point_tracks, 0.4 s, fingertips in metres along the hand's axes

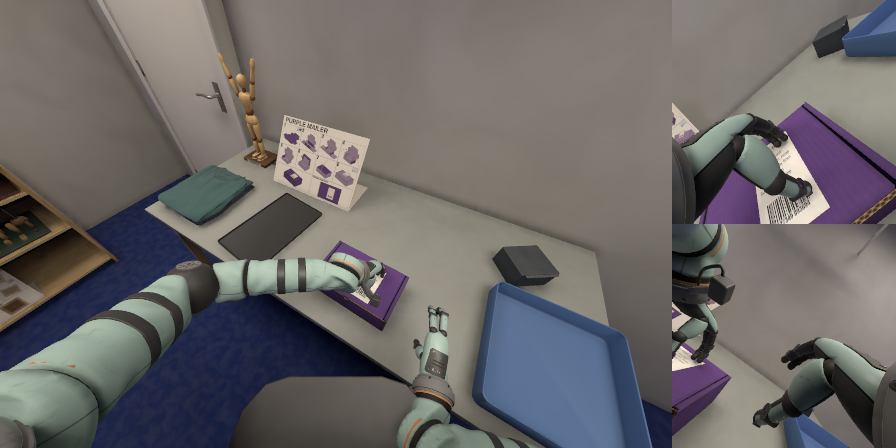R 194 225 495, 18 -4 98, 40 -91 -11, 70, tips 12 -2 105, 18 81 106, 3 81 106. L 111 171 653, 17 71 69, -57 64 -51, 60, tips 13 -3 104, 18 -76 106, 4 -76 104. Base. Head 0 45. Camera 685, 0 -67 -74
0: (439.0, 361.6, 0.377)
1: (415.1, 343.8, 0.500)
2: (433.5, 308.2, 0.490)
3 thumb: (0.012, -0.002, 0.105)
4 index: (0.018, 0.081, 0.106)
5 middle: (0.003, 0.081, 0.106)
10: (371.1, 257.5, 0.571)
11: (366.5, 293.7, 0.633)
12: (380.1, 272.1, 0.674)
13 thumb: (0.013, -0.003, 0.104)
14 index: (0.018, -0.076, 0.106)
15 middle: (0.004, -0.076, 0.104)
base: (0.000, 0.000, 0.000)
head: (0.001, 0.785)

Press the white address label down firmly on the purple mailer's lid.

0: (439.0, 360.6, 0.378)
1: (415.1, 343.2, 0.501)
2: (433.5, 307.6, 0.491)
10: (368.3, 248.9, 0.558)
11: (362.6, 288.9, 0.615)
12: (378.7, 265.2, 0.663)
13 thumb: (0.013, 0.002, 0.104)
14 index: (0.018, -0.081, 0.106)
15 middle: (0.003, -0.080, 0.107)
head: (-0.001, 0.787)
